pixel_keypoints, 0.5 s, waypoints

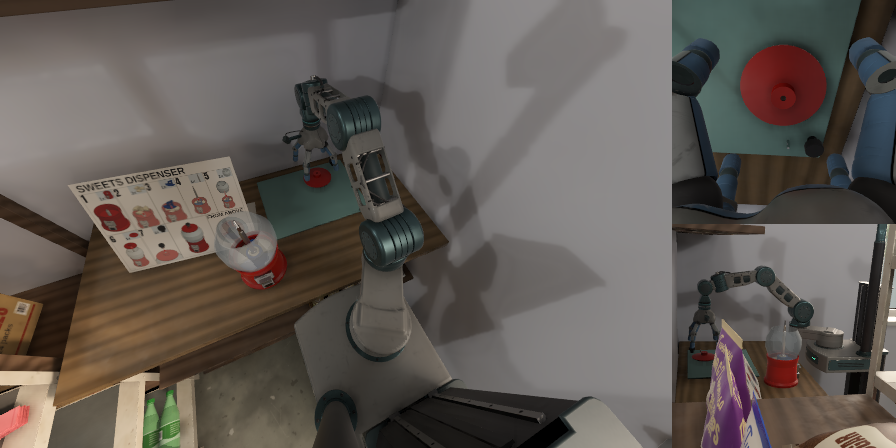R -82 -247 899, 0 56 83, 31 -79 53, 154, tips 0 -86 158, 87 0 158, 0 87 158, -87 0 158. Base. Camera 705, 0 -56 -83

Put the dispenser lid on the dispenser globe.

R477380536473434546485402519t500523499i478500500m500478500r520500500 B500500500
